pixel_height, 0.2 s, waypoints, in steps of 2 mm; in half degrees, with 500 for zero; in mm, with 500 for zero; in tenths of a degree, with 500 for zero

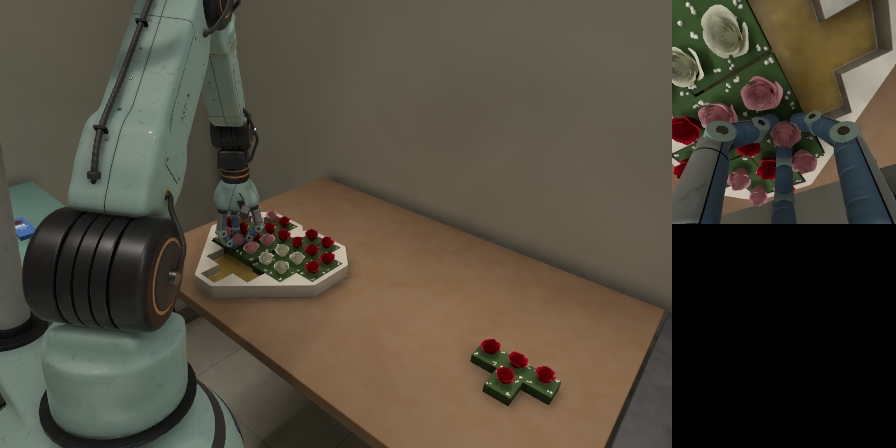R -198 550 909, -1 100 0, -99 -1 15, 14, tips 0 -14 145, 13 8 146, -14 8 145. Base. Camera 1421, 1 48 88, 100 -3 0

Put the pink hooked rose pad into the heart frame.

R239241433500500500486t500507497i489493493m513496494 B500500500
